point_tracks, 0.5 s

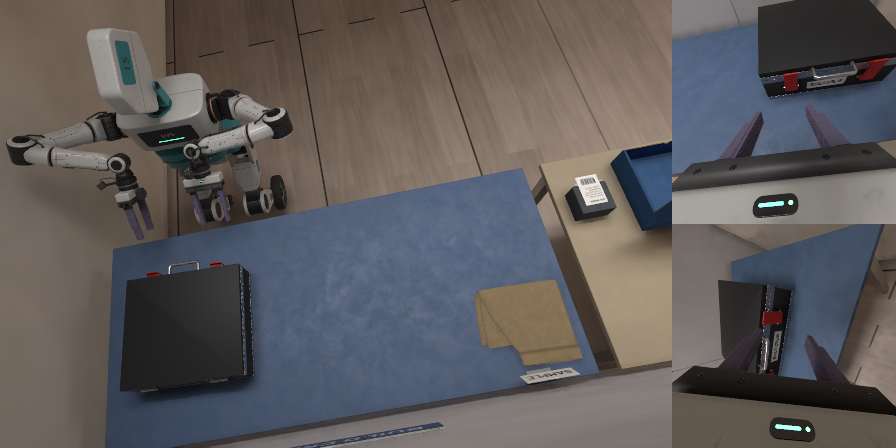R -700 26 1550, 17 91 38, -1 -38 92, 80. L -438 -17 1535, 17 91 38, -99 16 6, 80. Base. Camera 1556, -12 -36 -92
0: (132.5, 199.7, 1.505)
1: (138.2, 235.8, 1.504)
2: (149.4, 225.0, 1.597)
10: (204.9, 187.1, 1.490)
11: (201.1, 220.4, 1.538)
12: (227.7, 216.1, 1.532)
base: (0.000, 0.000, 0.000)

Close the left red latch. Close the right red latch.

0: (131.2, 197.7, 1.500)
1: (137.2, 233.9, 1.501)
2: (148.3, 222.8, 1.593)
10: (204.9, 185.0, 1.485)
11: (201.3, 218.4, 1.534)
12: (228.0, 213.9, 1.528)
